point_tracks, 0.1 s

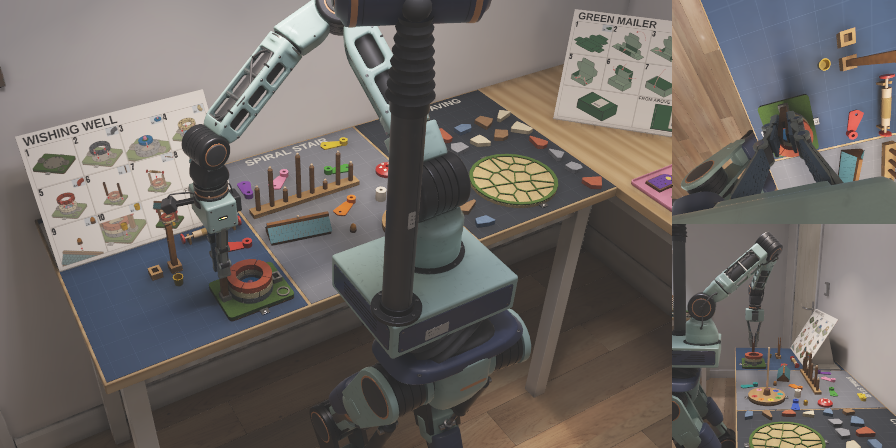R -230 82 1594, 1 78 62, -48 -54 69, 13. Base. Camera 1957, 0 -78 -62
0: (214.1, 216.9, 1.519)
1: (223.4, 268.8, 1.583)
2: (217.1, 259.4, 1.605)
base: (0.000, 0.000, 0.000)

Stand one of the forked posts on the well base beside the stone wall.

0: (214.3, 218.2, 1.521)
1: (222.3, 268.1, 1.589)
2: (218.4, 262.3, 1.603)
